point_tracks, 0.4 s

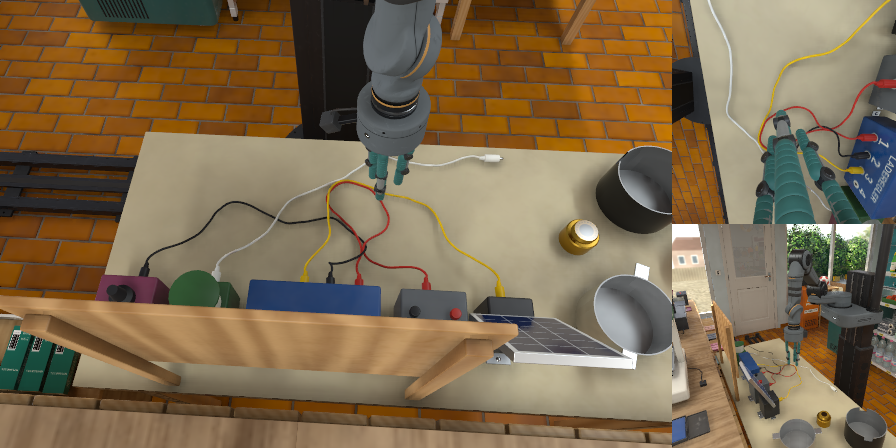R 83 -75 805, 2 46 89, 68 64 -35, 36. Base. Camera 776, 0 -44 -90
0: (388.6, 136.3, 0.699)
1: (371.6, 170.1, 0.815)
2: (394.8, 189.8, 0.795)
base: (0.000, 0.000, 0.000)

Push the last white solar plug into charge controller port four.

0: (456.6, 110.4, 0.723)
1: (429.8, 147.5, 0.839)
2: (456.8, 162.9, 0.822)
